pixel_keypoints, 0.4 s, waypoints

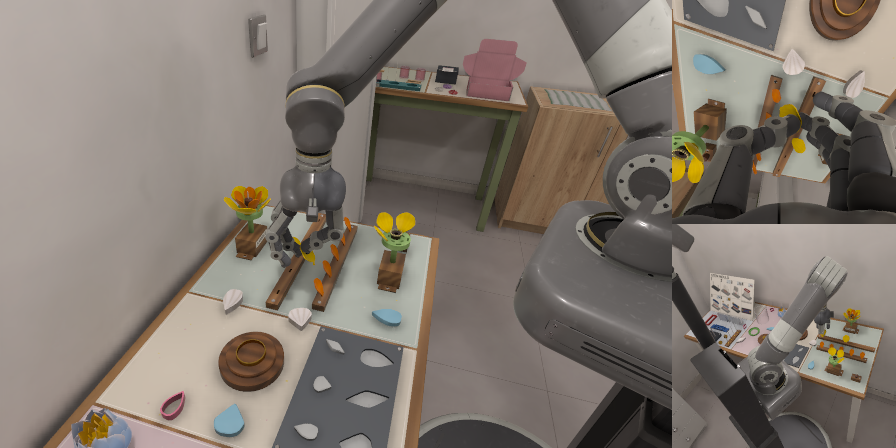R -46 46 755, -5 82 57, -100 -5 -2, 0, tips 0 9 164, 30 46 178, 0 25 177, -30 46 178. Camera 602, 5 -82 -57

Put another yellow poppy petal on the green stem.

R521414493521497498512501488t500503498i500501500m500490497r500501500
